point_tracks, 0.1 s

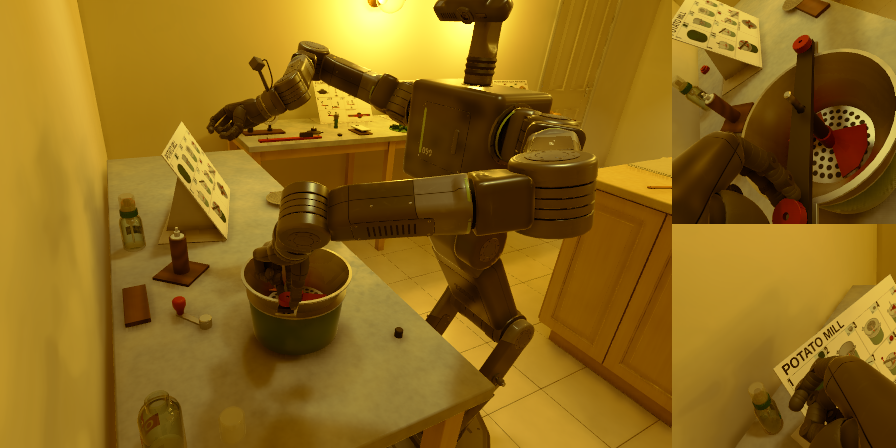R -298 -212 1000, -60 77 -20, -66 -35 66, 27, tips 16 17 106, 16 76 107, 6 44 74, -10 40 66, -22 39 60. L -80 122 704, -5 90 42, 42 41 -81, 23, tips 15 -27 125, 24 -63 126, 6 -67 126, -10 -40 66, -21 -39 59. Base. Camera 584, 5 -90 -43
0: (244.9, 101.1, 1.024)
1: (217.7, 138.1, 0.985)
2: (208.6, 134.1, 1.016)
3: (0.016, 0.017, 0.106)
4: (0.016, 0.076, 0.107)
5: (0.006, 0.044, 0.074)
6: (-0.010, 0.040, 0.066)
7: (-0.022, 0.039, 0.060)
10: (288.8, 231.2, 0.653)
11: (292.7, 300.7, 0.687)
12: (284.6, 287.1, 0.721)
13: (0.015, -0.027, 0.125)
14: (0.024, -0.063, 0.126)
15: (0.006, -0.067, 0.126)
16: (-0.010, -0.040, 0.066)
17: (-0.021, -0.039, 0.059)
base: (0.000, 0.000, 0.000)

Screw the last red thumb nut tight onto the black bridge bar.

0: (244.8, 101.1, 1.024)
1: (217.7, 138.2, 0.985)
2: (208.5, 134.1, 1.016)
4: (0.017, 0.077, 0.107)
7: (-0.021, 0.039, 0.060)
10: (288.7, 231.4, 0.653)
11: (288.4, 298.5, 0.692)
12: (288.3, 289.5, 0.716)
13: (0.015, -0.038, 0.122)
14: (0.023, -0.058, 0.124)
15: (0.006, -0.061, 0.123)
16: (-0.010, -0.040, 0.065)
17: (-0.021, -0.039, 0.058)
